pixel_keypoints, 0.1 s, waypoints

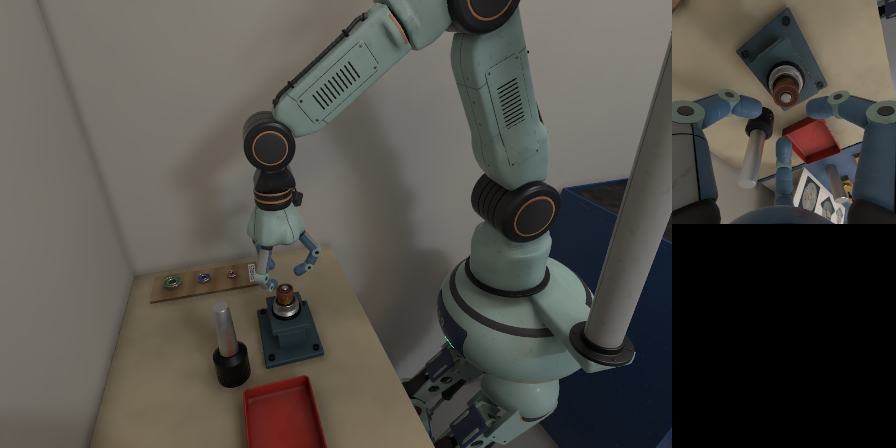R -100 95 667, 0 86 50, 68 37 -63, 47, tips 0 -32 133, 27 16 133, -27 16 133. Base. Camera 570, 0 -86 -51

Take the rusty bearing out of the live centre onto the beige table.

R442492510437563514458592507t500500500i501501500m500501500 B499500500
